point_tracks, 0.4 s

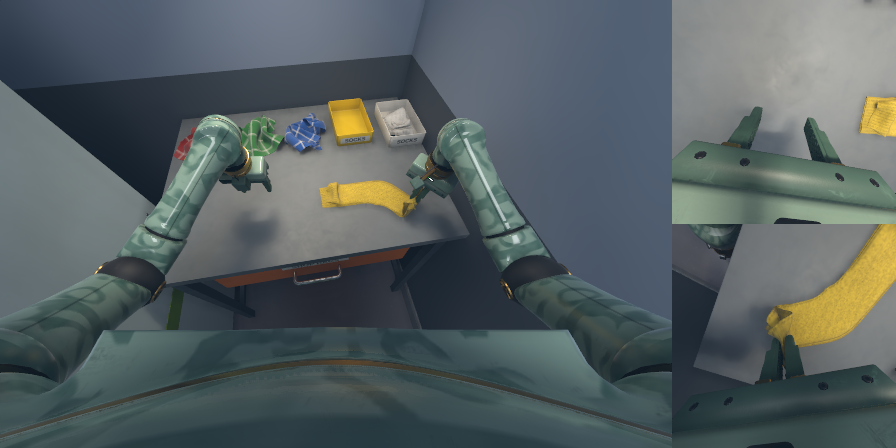R 228 -78 636, -10 43 90, -80 -58 19, 6. L -222 -102 623, -1 26 96, 100 -3 2, 60. Base. Head 0 60. Camera 1384, 0 -50 -87
0: (436.6, 168.2, 0.528)
1: (419.2, 198.1, 0.634)
2: (411.4, 193.1, 0.639)
10: (237.4, 164.1, 0.507)
11: (269.4, 186.1, 0.623)
12: (240.6, 186.9, 0.622)
base: (0.000, 0.000, 0.000)
head: (-0.001, 1.049)

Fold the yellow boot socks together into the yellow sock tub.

0: (433.6, 165.8, 0.529)
1: (417.7, 196.4, 0.634)
2: (409.4, 191.5, 0.640)
10: (237.3, 164.1, 0.507)
11: (269.4, 186.1, 0.623)
12: (240.6, 186.9, 0.622)
